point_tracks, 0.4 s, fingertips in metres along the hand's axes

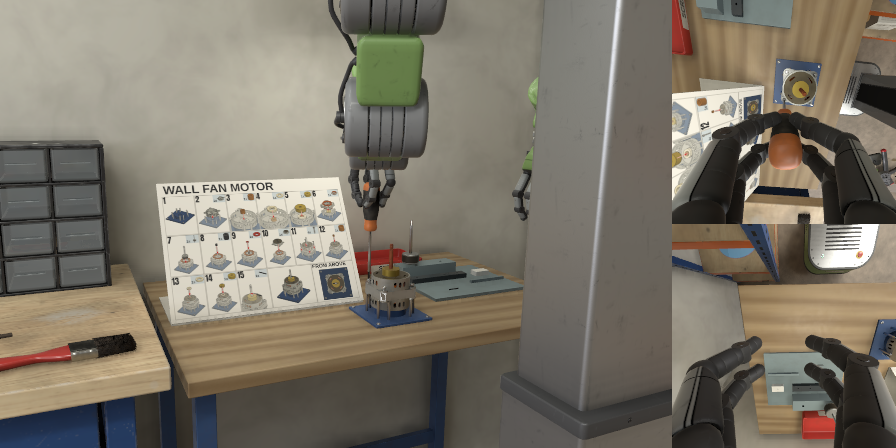R 446 -21 1299, -1 98 18, -91 7 -41, 48, tips 19 -32 146, 18 32 147, -18 32 147, -18 -32 147. L 72 -48 1236, -1 98 18, 48 17 -86, 7, tips 18 13 146, 18 -11 146, -18 -10 146, -18 12 146. Base. Camera 423, 1 -98 -19
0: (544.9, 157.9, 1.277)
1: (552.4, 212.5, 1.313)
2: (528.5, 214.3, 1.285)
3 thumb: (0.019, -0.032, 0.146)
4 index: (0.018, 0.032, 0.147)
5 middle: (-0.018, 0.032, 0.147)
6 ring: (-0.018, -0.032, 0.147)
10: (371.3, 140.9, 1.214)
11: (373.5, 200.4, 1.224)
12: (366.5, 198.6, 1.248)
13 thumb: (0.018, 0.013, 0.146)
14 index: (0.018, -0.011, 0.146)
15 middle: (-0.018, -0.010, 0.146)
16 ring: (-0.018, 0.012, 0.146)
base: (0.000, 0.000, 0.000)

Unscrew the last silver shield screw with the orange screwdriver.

0: (545.0, 157.8, 1.277)
1: (552.5, 212.4, 1.313)
2: (528.5, 214.2, 1.285)
5 middle: (-0.018, 0.031, 0.147)
10: (371.8, 139.0, 1.213)
11: (369.2, 198.4, 1.225)
12: (371.6, 197.1, 1.244)
13 thumb: (0.017, 0.003, 0.142)
14 index: (0.020, 0.006, 0.138)
15 middle: (-0.016, 0.007, 0.138)
16 ring: (-0.016, -0.009, 0.136)
